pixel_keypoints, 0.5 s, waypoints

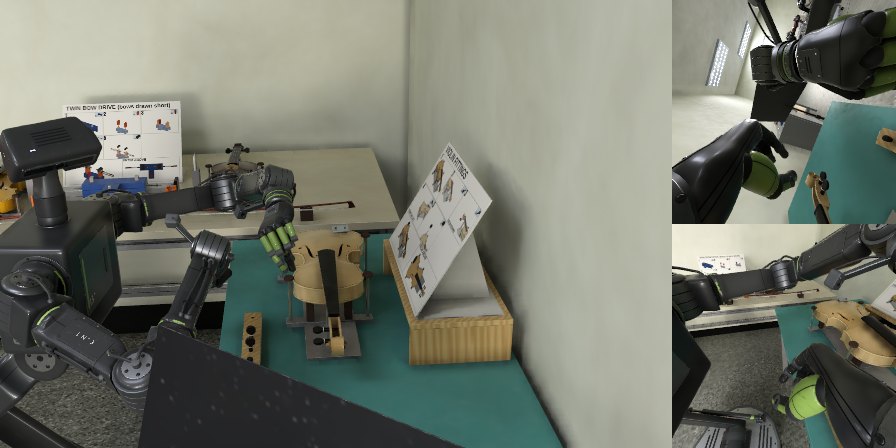R -315 131 1719, -54 66 53, 40 -35 85, 8, tips 15 31 124, 15 63 125, 6 44 74, -10 40 66, -21 39 60. L -100 87 1643, 41 90 -15, 35 0 94, 10, tips 15 -29 124, 15 -65 125, 6 -44 74, -10 -40 66, -21 -39 60. Base. Camera 931, -2 -93 -38

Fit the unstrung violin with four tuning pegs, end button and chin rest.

R381537499353593500358587497t500500500i500500500m500500500r500500500l500500500 L429486499456563500449564497t500500500i500500500m500500500r500500499l500500500 B567439619
